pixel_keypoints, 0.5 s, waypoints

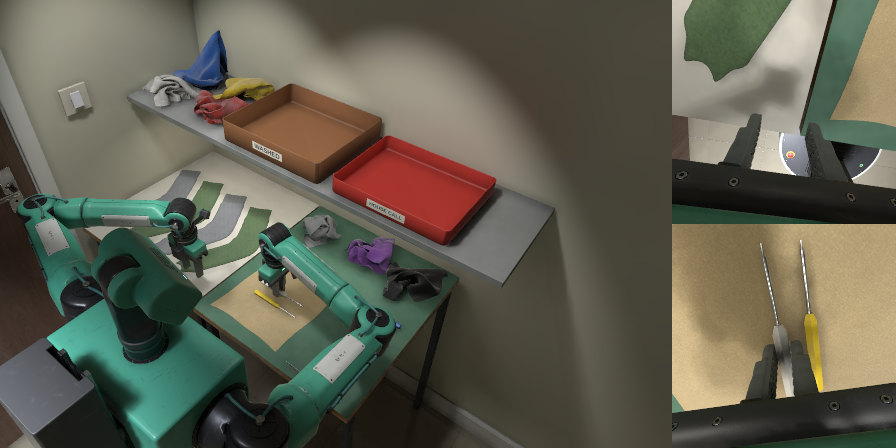R -170 197 1509, -3 76 65, -60 51 -62, 15. L -420 131 1488, -2 75 66, 80 41 -43, 46. Base. Camera 1960, 3 -75 -66

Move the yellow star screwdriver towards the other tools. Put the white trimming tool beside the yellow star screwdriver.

R440559505445597503439605507 L350520500 B500500500
